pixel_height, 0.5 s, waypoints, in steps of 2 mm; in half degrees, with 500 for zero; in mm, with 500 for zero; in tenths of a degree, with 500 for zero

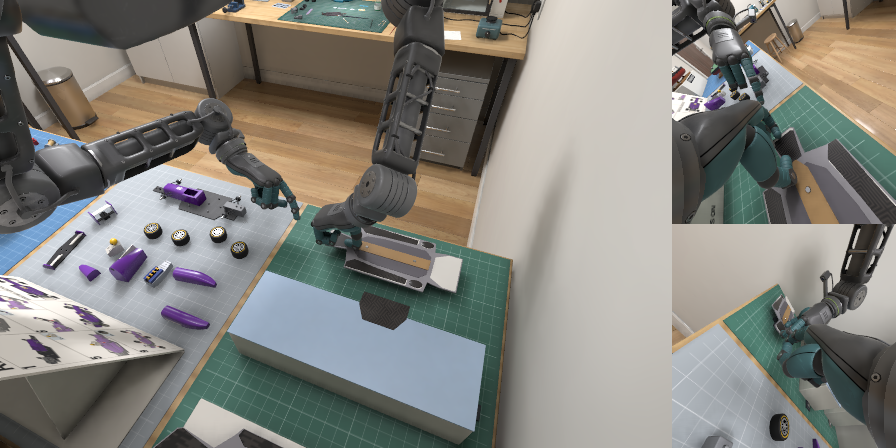R -159 561 539, 1 89 -46, 93 -18 -32, 0, tips 33 78 95, 29 110 121, 6 40 64, -10 38 58. L -8 592 482, 3 100 -3, 89 -4 -46, 18, tips 17 -25 106, 16 -73 108, 6 -44 74, -10 -40 66. Base. Camera 1470, -2 74 67, 100 2 0

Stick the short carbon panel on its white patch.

R267215454500500500500t500500500i500499500m500500500r500500500 L341244438498500497484t500500500i502512499m500500500r500500500
